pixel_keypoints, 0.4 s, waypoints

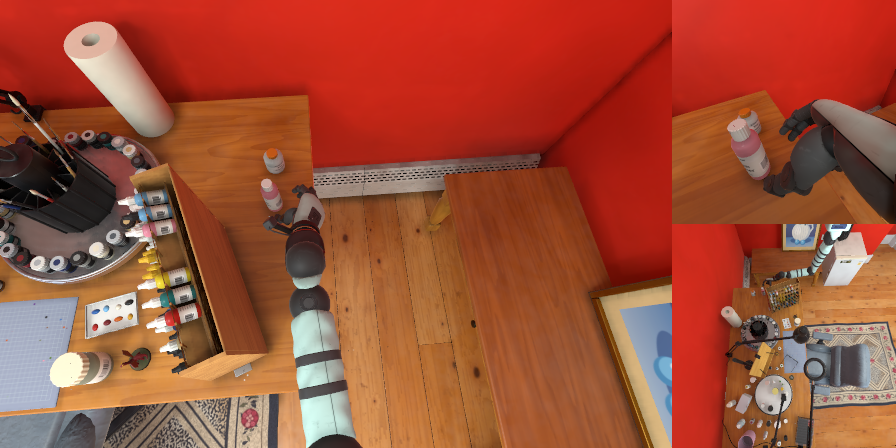R -117 -47 805, -56 -10 82, 57 -77 30, 64, tips 15 7 125, 24 86 125, 5 86 126, -11 40 66, -27 38 59. Base. Camera 813, 0 -36 -93

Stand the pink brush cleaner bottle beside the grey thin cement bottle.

R499507436456511437482469439t500500500i500500500m500500500r500500500l500499500 B500500500
